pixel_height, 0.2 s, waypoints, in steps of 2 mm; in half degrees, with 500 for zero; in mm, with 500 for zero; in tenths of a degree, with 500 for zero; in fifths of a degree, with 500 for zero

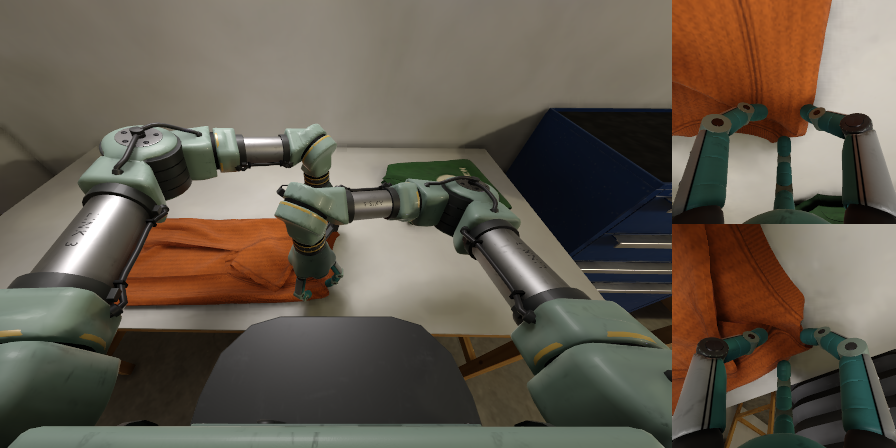R -48 489 255, 0 100 0, 50 0 -86, 44, tips 0 -30 147, 26 15 147, -26 15 147. L -45 489 439, 0 100 0, -51 0 86, 43, tips 0 30 146, 26 -15 147, -26 -15 147. Base. Head 0 48. Camera 1321, 0 75 67, 100 0 0

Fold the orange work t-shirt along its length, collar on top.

R315283410500500500501t500501500i500500500m500500500 L320225411t500500501i500500500m500500500 B500500500 E500500
